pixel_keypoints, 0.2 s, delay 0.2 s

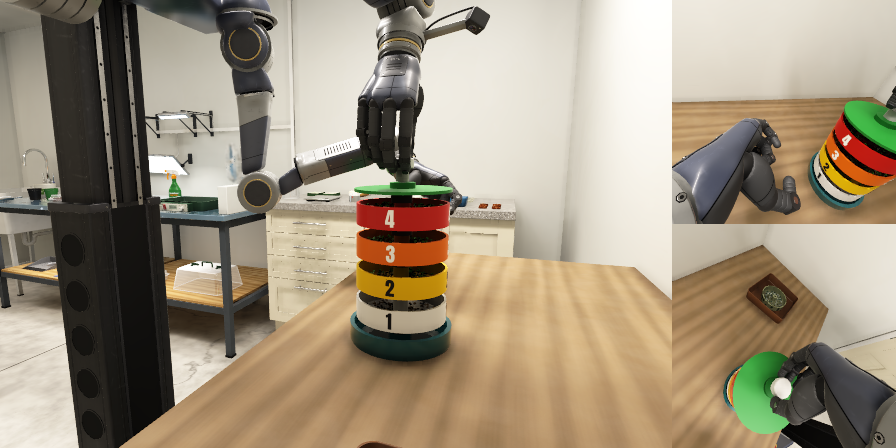R 95 -90 564, 8 93 36, -34 37 -87, 30, tips 15 24 124, 21 69 126, 4 70 125, -12 63 122, -28 65 109. L 160 -14 740, -26 81 -53, -93 -5 38, 29, tips 16 -16 107, 16 -77 108, 6 -43 74, -10 -40 66, -22 -40 59. Base. Camera 268, -1 -99 -16

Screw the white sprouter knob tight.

R582264506556395508580408499t500494500i500504500m500504500r500511500l500510500 L595415500571487501601488498t500500500i500500500m500500500r500500500l500500500 B500500500
